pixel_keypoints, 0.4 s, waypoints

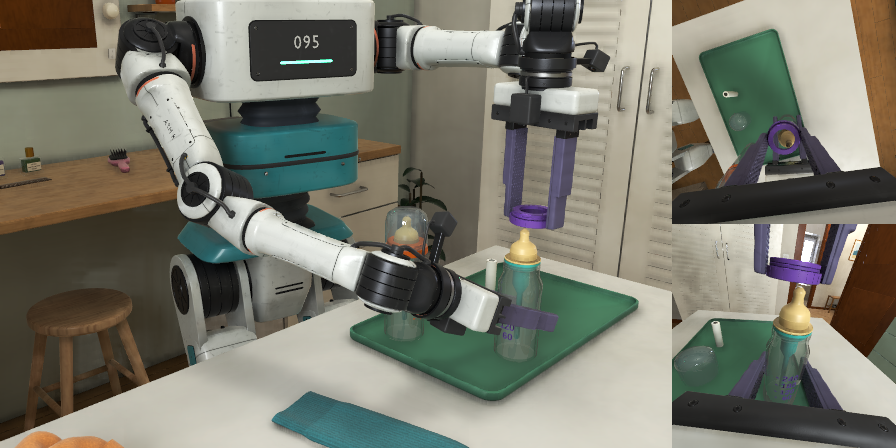R 265 122 930, 80 22 56, 51 24 -82, 57. L 262 -15 897, 0 95 30, 58 24 -78, 59. Base. Camera 1248, -1 -96 -29

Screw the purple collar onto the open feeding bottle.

R631611500672619497709644504 L693391494707534497665516487 B500500500
